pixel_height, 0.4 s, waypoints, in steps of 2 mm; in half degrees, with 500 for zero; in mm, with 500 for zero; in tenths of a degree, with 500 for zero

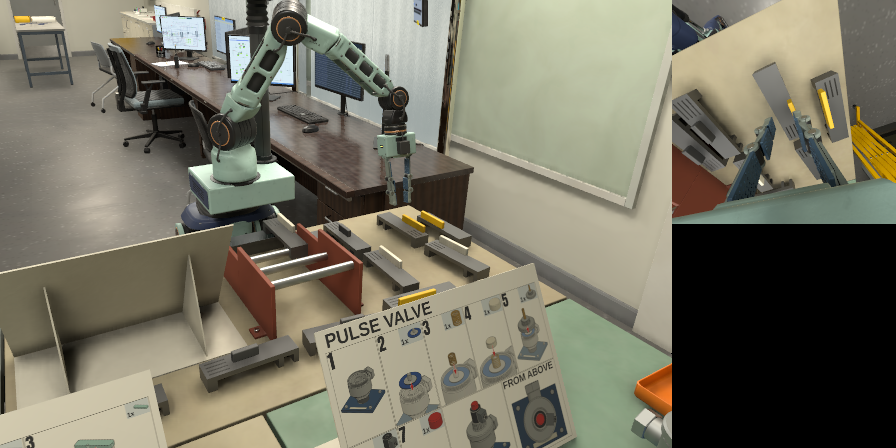R 197 590 1469, 11 98 -18, 92 -3 39, 34. Base. Camera 1557, 1 42 91, 100 -2 0

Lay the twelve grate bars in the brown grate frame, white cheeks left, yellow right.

R404200476496483502500 B500500500
